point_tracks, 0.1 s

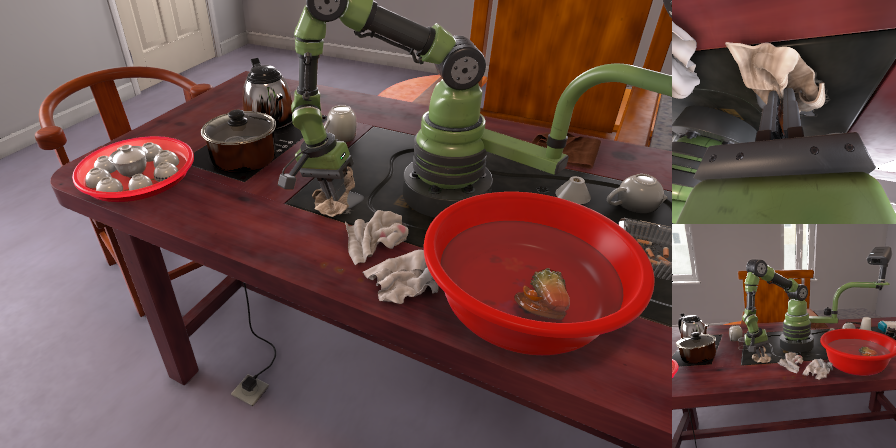R -1 -68 1043, 29 76 58, -83 -10 55, 4. Camera 593, -4 -80 -60
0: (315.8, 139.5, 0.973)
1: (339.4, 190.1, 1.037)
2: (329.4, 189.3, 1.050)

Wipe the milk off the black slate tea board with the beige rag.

0: (323.4, 140.0, 0.971)
1: (345.9, 190.7, 1.035)
2: (337.7, 190.1, 1.046)
